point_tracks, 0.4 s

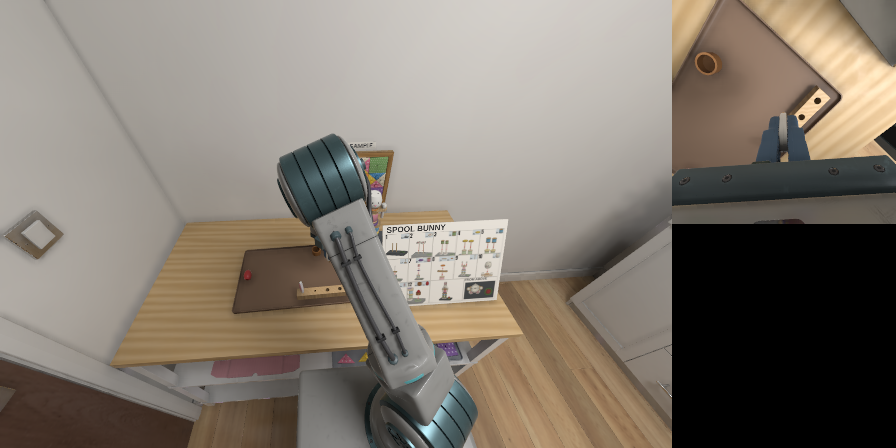R -25 105 813, 1 72 70, 78 43 -46, 7. Base. Camera 1562, 0 -72 -70
0: (326.5, 229.2, 0.729)
1: (324.8, 251.8, 0.819)
2: (330.8, 255.7, 0.807)
base: (0.000, 0.000, 0.000)

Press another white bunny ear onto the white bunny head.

0: (333.5, 216.9, 0.731)
1: (331.1, 242.0, 0.817)
2: (336.5, 243.6, 0.812)
